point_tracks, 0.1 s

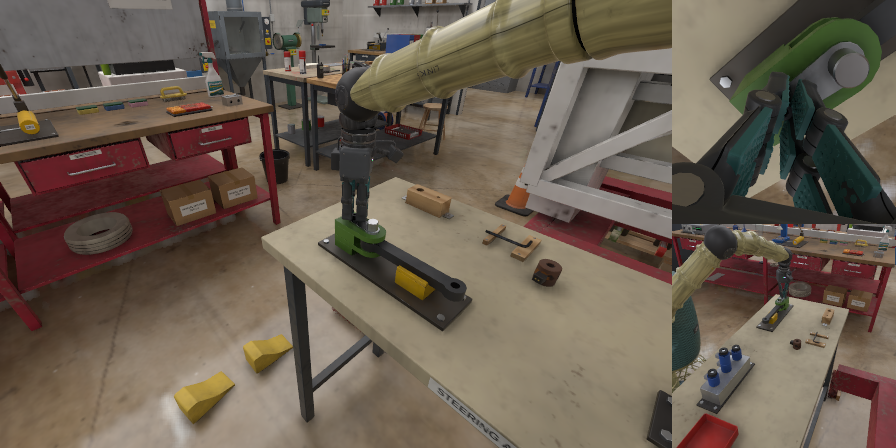R 40 -28 665, -1 84 54, -22 53 -82, 6. Camera 1322, 0 -84 -54
0: (356.6, 155.7, 0.599)
1: (355.0, 206.9, 0.676)
2: (353.0, 213.1, 0.654)

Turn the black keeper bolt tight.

0: (356.7, 154.8, 0.598)
1: (357.3, 207.3, 0.670)
2: (351.8, 211.1, 0.657)
